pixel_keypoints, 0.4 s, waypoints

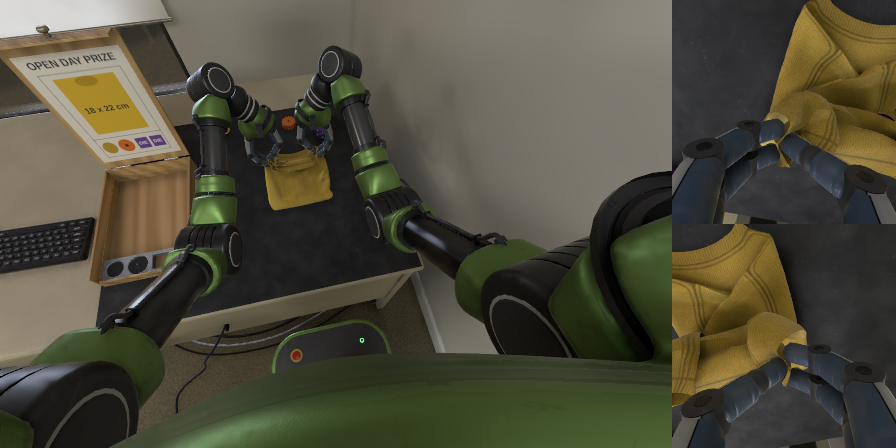R -54 -210 807, 3 57 82, 100 -6 1, 0, tips 0 -6 143, 12 8 146, -12 9 145. L -190 -183 793, 3 57 82, 93 -31 18, 0, tips 0 6 143, 12 -8 145, -12 -9 146. Base. Head -12 64. Camera 758, 0 -44 -90

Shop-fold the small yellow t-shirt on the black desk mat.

R475335555476390543483390544t500503499i500498499m500498499 L422348556436402544429404544t500498499i500503499m500503498 B500500500
